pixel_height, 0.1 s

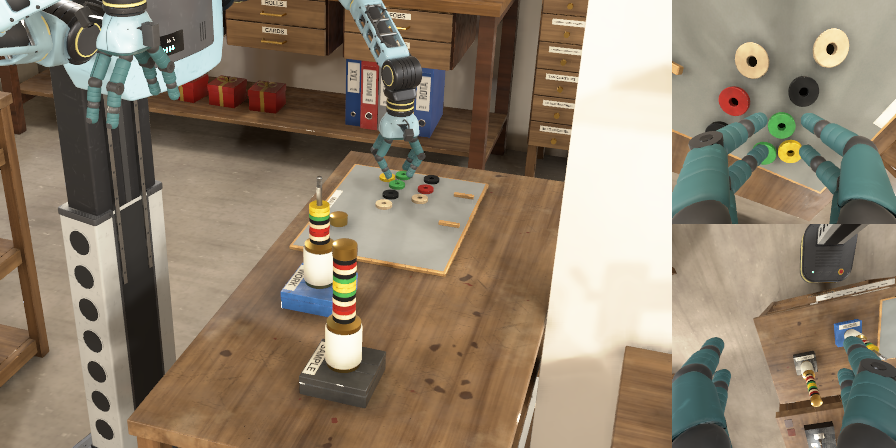R -287 500 1306, 0 100 0, 52 0 86, 112, tips 19 -66 131, 19 66 131, -19 66 131, -19 -66 131. L 142 896 1942, 0 100 -1, -98 -1 -18, 31, tips 19 24 131, 19 -24 131, -19 -24 131, -19 24 131. Base. Camera 953, 0 47 88, 100 -1 0

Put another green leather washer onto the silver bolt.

R133102452t500500500i500500500m500500500r500500500 L397174038501499499501t500500500i500500500m500500500r500500500 B500500500
